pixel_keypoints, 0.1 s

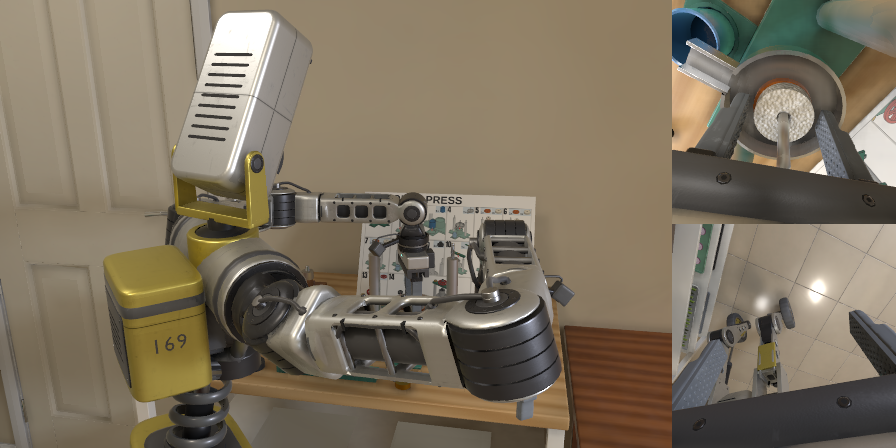R 222 224 948, 3 95 30, 37 27 -89, 110. L 170 167 1523, 4 95 31, -10 -30 95, 60. Base. Camera 720, -3 -95 -30

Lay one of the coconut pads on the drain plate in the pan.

R663622500 L575535500572600502579623498 B500500500
